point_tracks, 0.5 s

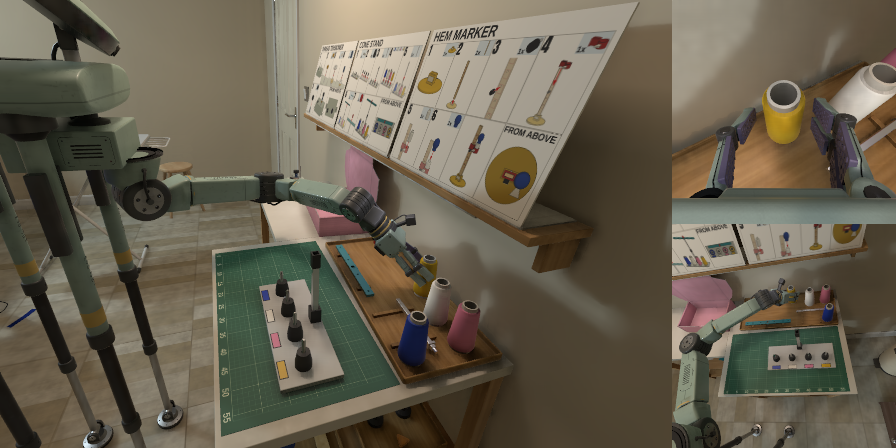R 229 118 865, 72 68 14, -21 41 -89, 71. Base. Camera 549, 4 -90 -43
0: (390.3, 237.3, 0.848)
1: (421.7, 259.3, 0.905)
2: (422.5, 277.8, 0.825)
base: (0.000, 0.000, 0.000)

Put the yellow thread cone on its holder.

0: (394.7, 239.8, 0.847)
1: (426.2, 265.3, 0.887)
2: (426.8, 275.8, 0.842)
